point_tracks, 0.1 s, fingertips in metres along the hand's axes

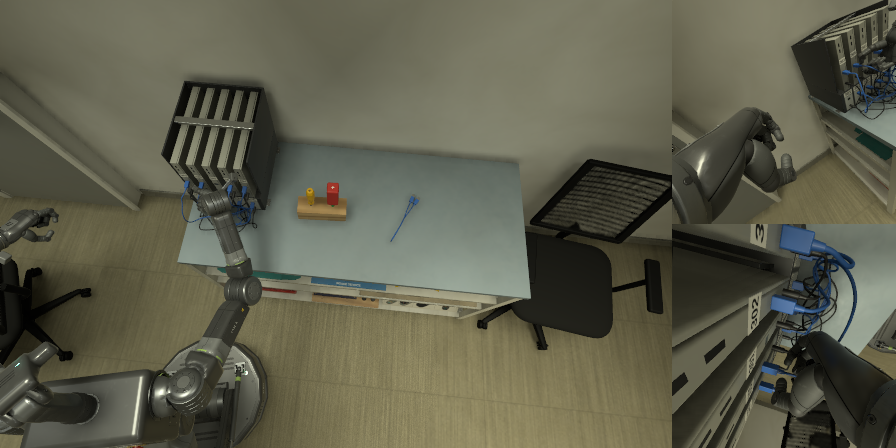R -490 -117 1282, -81 -42 42, 24 41 88, 11, tips 17 28 106, 18 65 108, 7 43 74, -10 40 66, -21 40 59. L -883 9 1138, 28 13 95, -26 96 -6, 12, tips 17 -28 106, 17 -66 108, 7 -44 74, -10 -40 66, -21 -39 59. Base. Camera 1354, 1 -36 -93
0: (220.0, 203.4, 1.232)
1: (194.7, 187.9, 1.268)
2: (199.8, 192.2, 1.295)
3 thumb: (0.017, 0.028, 0.106)
4 index: (0.018, 0.065, 0.108)
5 middle: (0.007, 0.043, 0.074)
6 ring: (-0.010, 0.040, 0.066)
7 little: (-0.021, 0.040, 0.059)
10: (12.5, 220.4, 1.024)
11: (53.9, 230.5, 1.137)
12: (57.0, 220.9, 1.139)
13 thumb: (0.017, -0.028, 0.106)
14 index: (0.017, -0.066, 0.108)
15 middle: (0.007, -0.044, 0.074)
16 ring: (-0.010, -0.040, 0.066)
17 little: (-0.021, -0.039, 0.059)
base: (0.000, 0.000, 0.000)

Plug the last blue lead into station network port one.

0: (220.9, 203.9, 1.230)
1: (195.4, 188.3, 1.266)
2: (200.6, 192.7, 1.294)
5 middle: (0.007, 0.044, 0.075)
7 little: (-0.022, 0.040, 0.059)
10: (12.6, 220.3, 1.024)
11: (54.0, 230.5, 1.138)
12: (57.0, 220.9, 1.139)
16 ring: (-0.010, -0.040, 0.065)
